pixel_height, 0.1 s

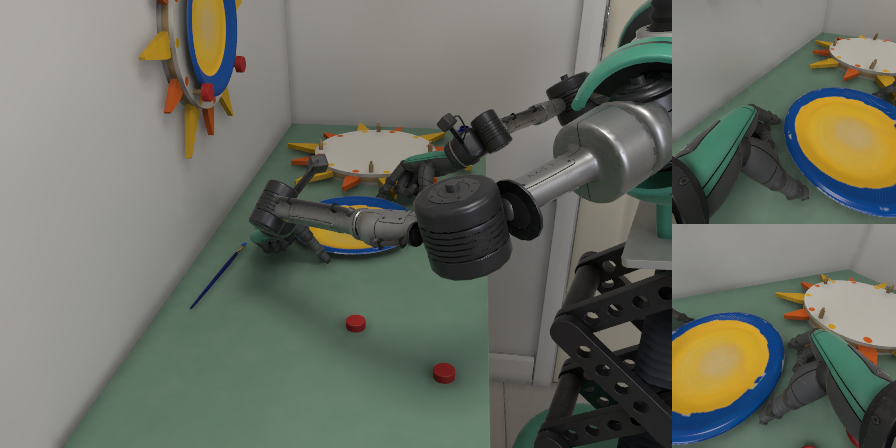R 109 592 1213, -45 82 -34, -61 -1 79, 72, tips 16 -13 123, 15 106 124, 6 43 75, -10 40 66, -22 39 60. L -73 592 1067, 43 83 36, 63 1 -78, 72, tips 17 13 122, 15 -106 124, 6 -44 75, -9 -40 66, -21 -39 60. Base. Camera 603, -1 46 89, 100 3 0

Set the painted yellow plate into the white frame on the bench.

R399206009501500500498t497502501i500500500m500500500r500500500l500500499 L302245009501500501485t496495501i500500500m500501500r500500500l500500500 B500500500
